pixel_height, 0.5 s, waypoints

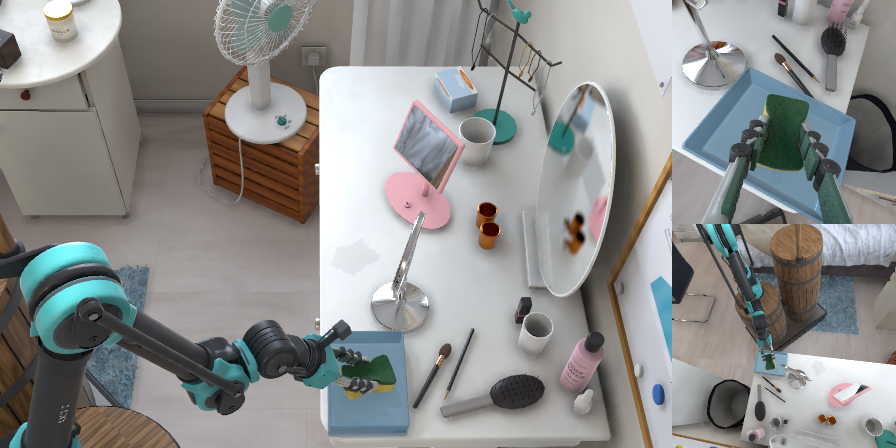R 75 1469 725, 64 74 20, 30 0 -95, 39. Camera 1541, 1 81 59, 100 -2 0

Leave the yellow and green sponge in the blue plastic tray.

R361381037500500500536
